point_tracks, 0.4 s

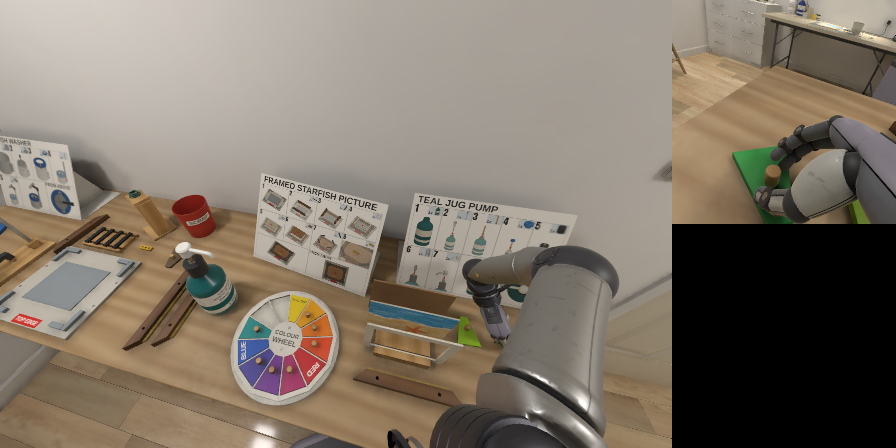R 467 306 640, 59 66 47, -22 69 -69, 26, tips 12 21 104, 20 59 105, 6 59 105, -8 33 55. Base. Camera 696, 0 -70 -71
0: (496.0, 315.1, 0.584)
1: (505.5, 327.9, 0.656)
2: (510.2, 345.1, 0.625)
3: (0.012, 0.021, 0.104)
4: (0.020, 0.059, 0.105)
5: (0.006, 0.059, 0.105)
6: (-0.008, 0.033, 0.055)
base: (0.000, 0.000, 0.000)

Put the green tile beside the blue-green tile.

0: (496.0, 315.3, 0.584)
1: (505.9, 329.5, 0.653)
2: (509.6, 343.3, 0.628)
3: (0.012, 0.026, 0.104)
4: (0.020, 0.055, 0.105)
5: (0.006, 0.054, 0.105)
6: (-0.008, 0.033, 0.056)
